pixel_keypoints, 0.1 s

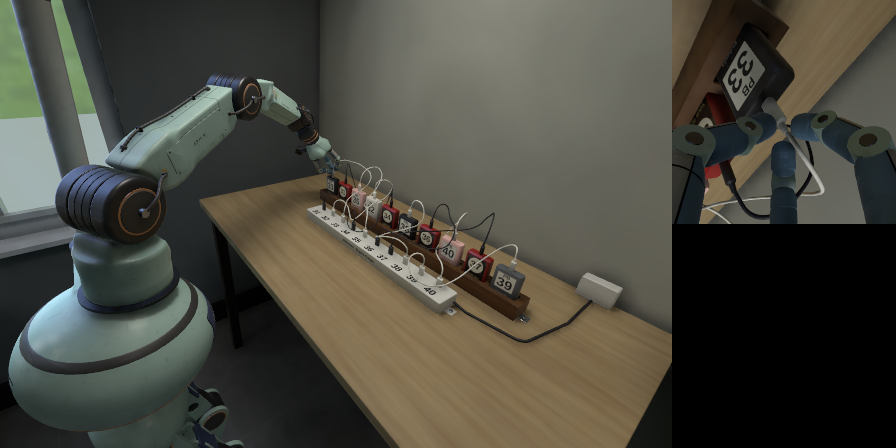R -15 -219 1266, 47 57 68, 61 -76 21, 13, tips 0 -15 147, 12 7 146, -13 7 147. Base. Camera 556, 3 -88 -48

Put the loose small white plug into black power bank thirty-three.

R480383500492422499499410501t500499500i503502500m498501500 B500500500
